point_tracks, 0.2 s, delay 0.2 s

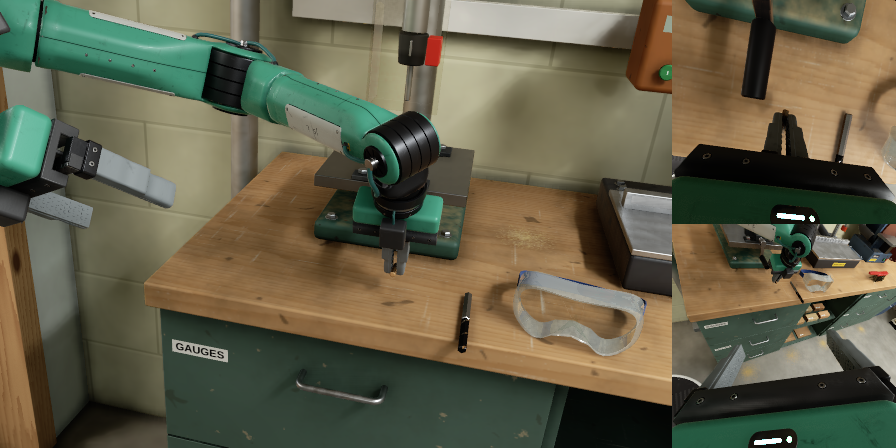R -188 -17 566, 62 31 73, 78 -14 -60, 110. L 83 56 937, 3 70 71, 97 15 -19, 6. Camera 484, 6 -91 -41
0: (-27.9, 147.9, 0.479)
1: (73.0, 214.1, 0.605)
2: (162.3, 189.6, 0.526)
10: (397.2, 200.9, 0.852)
11: (403.2, 264.2, 0.935)
12: (384.8, 261.3, 0.940)

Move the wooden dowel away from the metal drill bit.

0: (-27.4, 148.2, 0.479)
1: (73.6, 214.4, 0.605)
2: (162.8, 189.8, 0.526)
10: (321.1, 199.4, 0.840)
11: (332.1, 265.0, 0.921)
12: (318.3, 262.4, 0.926)
